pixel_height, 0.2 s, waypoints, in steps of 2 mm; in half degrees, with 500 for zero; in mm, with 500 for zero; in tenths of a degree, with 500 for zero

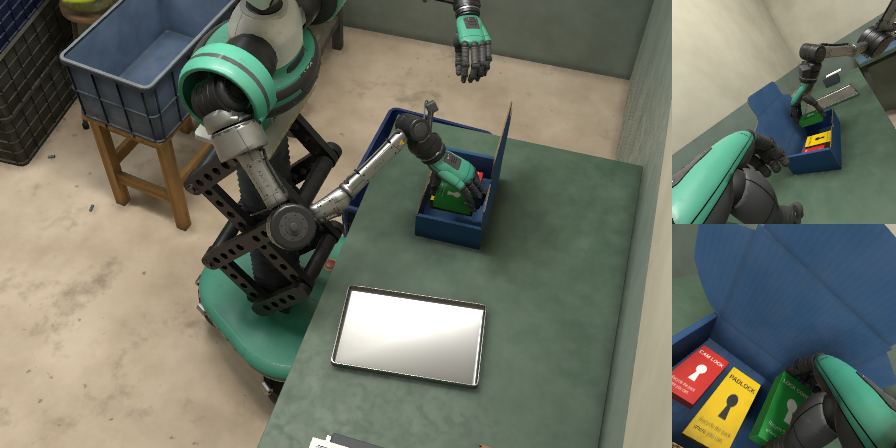R 231 1468 1304, 0 100 -1, 95 0 -30, 82, tips 14 -2 125, 21 94 126, 4 95 125, -12 94 122, -27 93 108. L 270 1393 1628, -7 90 -44, -17 42 89, 45, tips 15 -17 124, 21 -77 125, 4 -77 125, -12 -77 121, -28 -79 109. Base. Camera 2409, -2 77 64, 100 3 0

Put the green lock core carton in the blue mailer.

R454207449500499500486t500509501i500493501m500498500r500496500l500500500 L461073508500500500499t500500500i500500500m501501501r500500500l500501500 B500500500
